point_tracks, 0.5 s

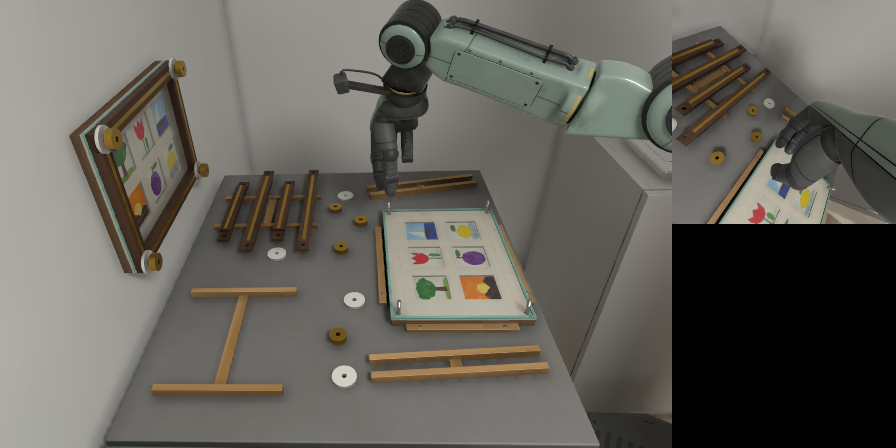R 91 -72 821, 6 95 30, -3 -30 95, 27, tips 20 33 148, 30 79 150, 8 79 150, -14 48 80. Base. Camera 1306, -4 -81 -58
0: (385.5, 111.2, 0.784)
1: (389.1, 184.7, 0.798)
2: (385.5, 178.9, 0.843)
3: (0.020, 0.033, 0.148)
4: (0.030, 0.079, 0.150)
5: (0.008, 0.079, 0.150)
6: (-0.014, 0.048, 0.080)
base: (0.000, 0.000, 0.000)

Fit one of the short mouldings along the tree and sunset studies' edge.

0: (383.2, 115.4, 0.770)
1: (387.7, 190.0, 0.785)
2: (383.6, 183.9, 0.829)
6: (-0.014, 0.049, 0.080)
base: (0.003, 0.000, -0.013)
